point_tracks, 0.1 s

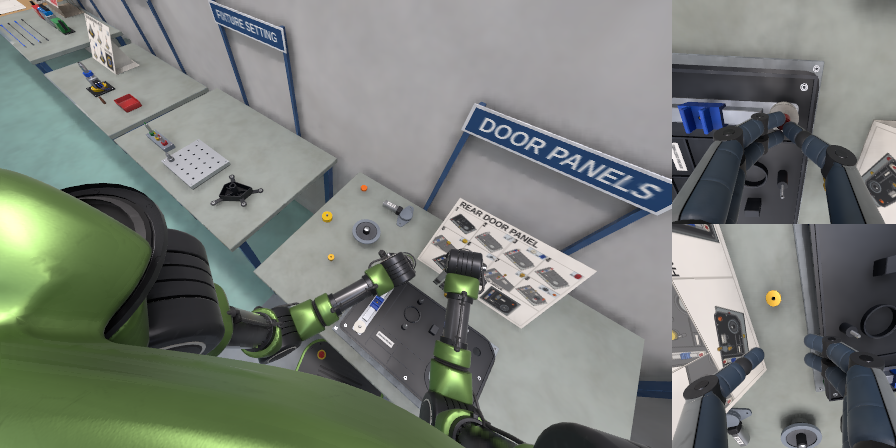R 376 179 827, 0 53 85, -72 59 -36, 43, tips 0 -31 145, 12 30 147, -12 30 146. L 209 195 860, -1 53 85, 68 -62 39, 0, tips 0 7 146, 12 -7 147, -12 -6 147. Base. Camera 930, 0 -53 -85
0: (460.1, 261.6, 0.725)
1: (449.8, 269.2, 0.838)
2: (439.4, 281.4, 0.816)
3: (0.000, -0.031, 0.145)
4: (0.012, 0.030, 0.147)
5: (-0.012, 0.030, 0.146)
10: (401.6, 265.0, 0.758)
11: (395.2, 275.8, 0.864)
12: (391.9, 279.8, 0.856)
13: (0.000, 0.007, 0.146)
14: (0.012, -0.007, 0.147)
15: (-0.012, -0.006, 0.147)
base: (0.000, 0.000, 0.000)

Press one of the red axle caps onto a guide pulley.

0: (460.1, 261.6, 0.725)
1: (449.8, 269.1, 0.839)
2: (439.4, 281.5, 0.815)
3: (0.000, -0.031, 0.146)
10: (400.7, 266.4, 0.766)
11: (394.5, 276.9, 0.872)
12: (391.2, 280.9, 0.864)
13: (0.000, 0.002, 0.144)
14: (0.012, -0.003, 0.145)
15: (-0.012, -0.001, 0.145)
